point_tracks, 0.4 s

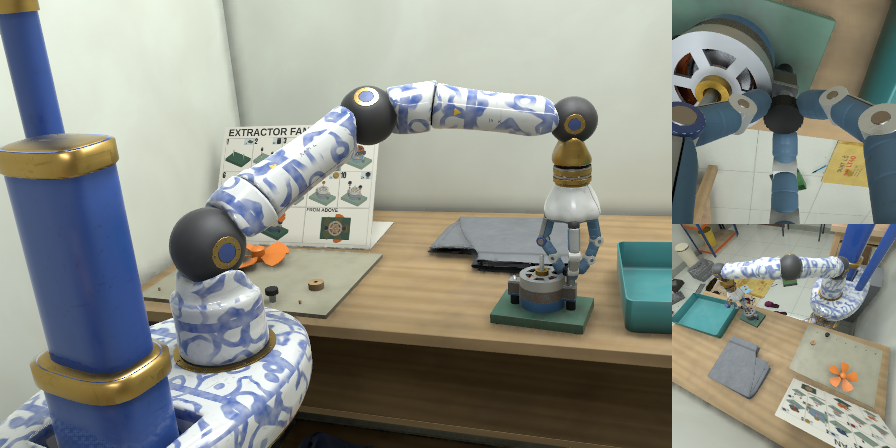R 396 74 1222, 9 95 31, 74 15 -66, 20, tips 0 -18 146, 15 9 146, -16 10 146. Base. Camera 595, -10 -94 -32
0: (570.9, 198.6, 1.185)
1: (558.8, 264.6, 1.235)
2: (581.5, 269.0, 1.208)
3: (0.000, -0.018, 0.146)
4: (0.015, 0.009, 0.146)
5: (-0.016, 0.010, 0.146)
base: (0.000, 0.000, 0.000)

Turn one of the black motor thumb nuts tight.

0: (570.1, 198.4, 1.184)
1: (567.6, 263.6, 1.234)
2: (572.3, 269.1, 1.210)
3: (0.000, -0.008, 0.142)
4: (0.003, 0.002, 0.140)
5: (-0.005, 0.001, 0.140)
